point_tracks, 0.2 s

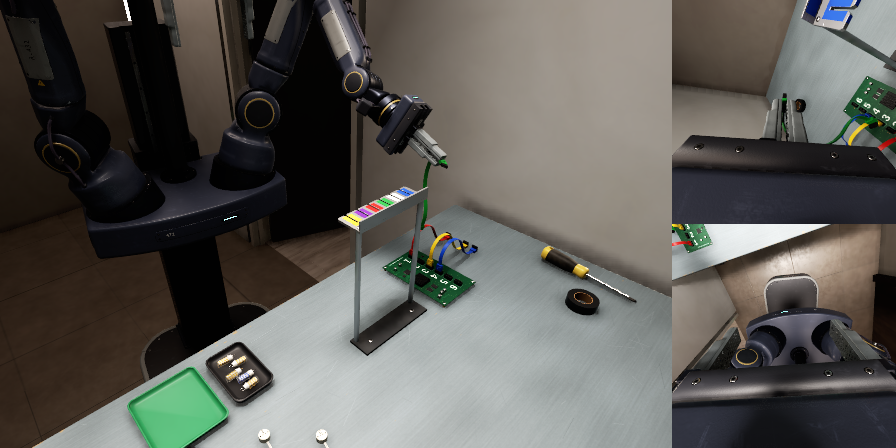R -200 -308 715, 1 84 54, -86 28 -43, 110. L 191 -127 833, 61 71 -36, -46 68 57, 5. Camera 617, -1 -84 -53
0: (199.4, -53.9, 0.651)
1: (249.7, 29.7, 0.744)
2: (171.4, 37.3, 0.687)
10: (394.2, 116.7, 0.876)
11: (432.0, 161.1, 0.840)
12: (439.7, 151.0, 0.826)

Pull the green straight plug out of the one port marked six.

0: (199.2, -53.9, 0.651)
1: (249.6, 29.6, 0.744)
2: (171.4, 37.3, 0.687)
10: (383.0, 118.4, 0.879)
11: (421.8, 159.7, 0.837)
12: (428.3, 151.3, 0.828)
